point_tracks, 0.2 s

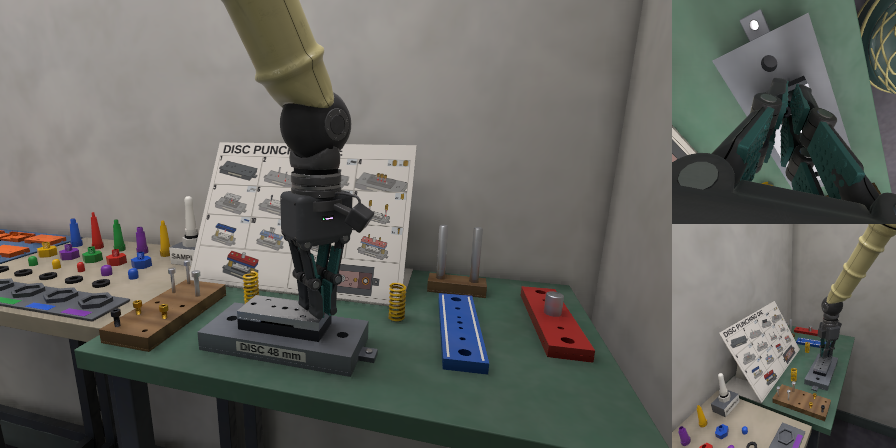R -25 102 566, 0 97 24, -84 13 -52, 7. Base. Camera 1114, 0 -97 -24
0: (315.5, 211.4, 0.537)
1: (324.6, 295.5, 0.573)
2: (307.7, 299.8, 0.559)
base: (0.000, 0.000, 0.000)

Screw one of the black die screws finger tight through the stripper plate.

0: (313.3, 215.2, 0.538)
1: (321.0, 301.1, 0.567)
2: (306.3, 301.5, 0.565)
